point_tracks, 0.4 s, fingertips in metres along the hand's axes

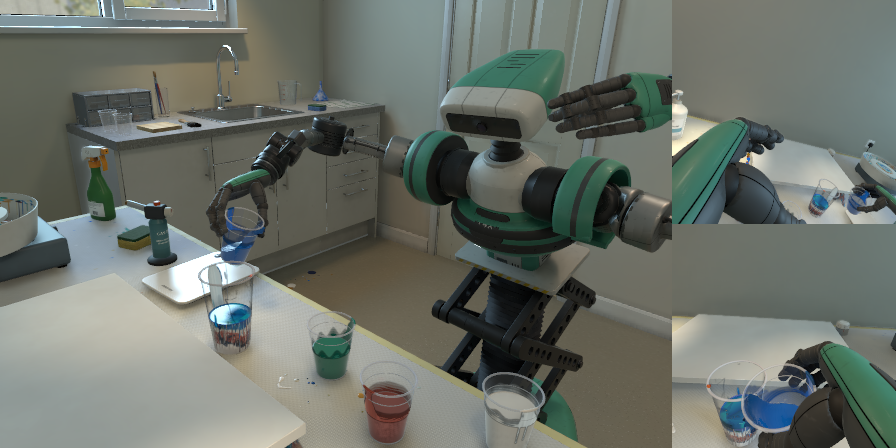R -179 10 971, 7 95 -31, -86 -9 -49, 58, tips 16 10 124, 21 82 125, 4 83 126, -13 80 122, -27 79 109. L 319 -154 710, -81 23 54, 54 -5 84, 96, tips 15 12 123, 21 -106 124, 4 -106 125, -13 -107 122, -28 -104 102. Camera 535, 0 -94 -35
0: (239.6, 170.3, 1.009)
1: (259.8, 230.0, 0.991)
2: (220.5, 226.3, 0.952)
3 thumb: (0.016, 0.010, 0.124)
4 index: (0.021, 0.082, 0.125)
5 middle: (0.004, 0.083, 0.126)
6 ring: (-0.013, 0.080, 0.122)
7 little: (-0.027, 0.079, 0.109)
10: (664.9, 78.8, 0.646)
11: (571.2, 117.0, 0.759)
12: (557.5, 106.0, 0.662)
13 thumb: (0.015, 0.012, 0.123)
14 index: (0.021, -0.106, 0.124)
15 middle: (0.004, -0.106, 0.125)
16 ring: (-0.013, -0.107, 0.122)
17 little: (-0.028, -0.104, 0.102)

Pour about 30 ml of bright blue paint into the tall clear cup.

0: (272.6, 199.9, 1.059)
1: (293.4, 253.1, 1.018)
2: (261.5, 253.8, 0.999)
3 thumb: (0.015, 0.026, 0.123)
4 index: (0.021, 0.073, 0.125)
5 middle: (0.004, 0.079, 0.125)
6 ring: (-0.012, 0.078, 0.122)
10: (665.1, 78.7, 0.646)
11: (571.4, 117.0, 0.759)
12: (557.7, 106.0, 0.661)
